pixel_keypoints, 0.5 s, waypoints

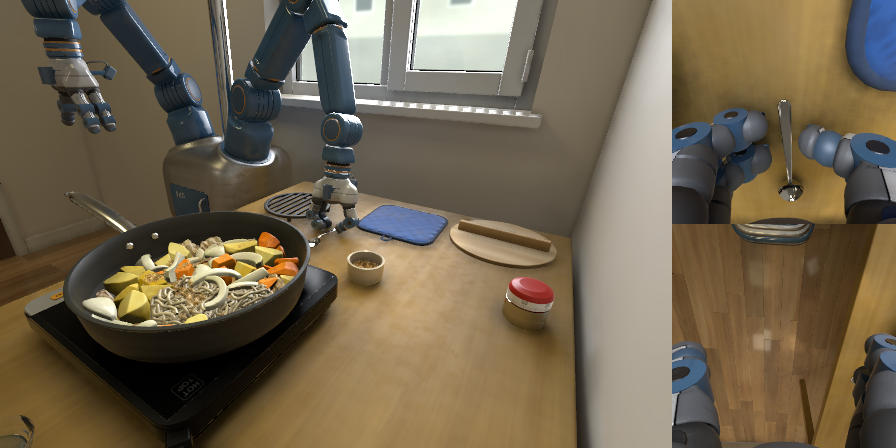R -533 -221 719, -2 91 42, 85 23 -47, 115, tips 0 -72 116, 15 70 117, -15 70 117. L -9 4 804, -10 96 28, 87 22 -45, 20, tips 0 22 108, 15 -21 109, -15 -21 109. Camera 353, 2 -91 -42

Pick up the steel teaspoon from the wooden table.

R230249500 L500427500499503506491500495t500491500i500510502m500510502
